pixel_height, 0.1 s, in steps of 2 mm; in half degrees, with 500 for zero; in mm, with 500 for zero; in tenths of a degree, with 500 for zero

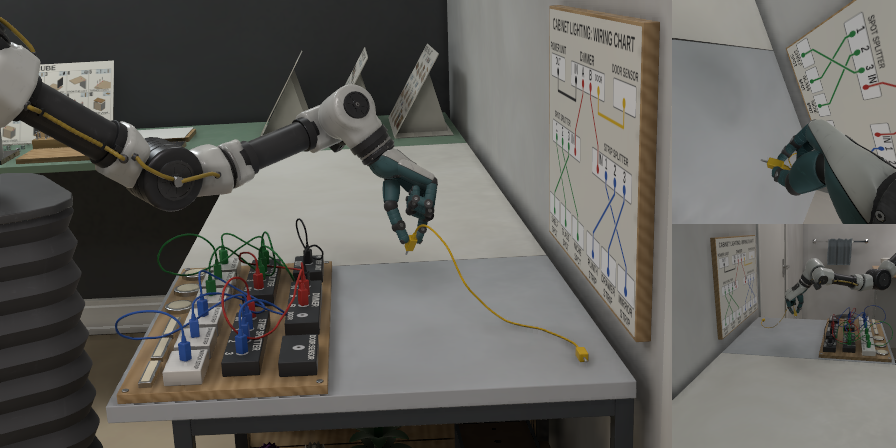R 99 417 1499, 1 93 -38, 93 13 34, 2, tips 17 35 124, 16 58 126, 7 45 63, -10 43 56, -22 42 51. Base. Camera 1363, -1 25 97, 100 6 0

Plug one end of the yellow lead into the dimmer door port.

R406237472508473511498t500514495i502487495m500500500r500500500l500500501 B500500500
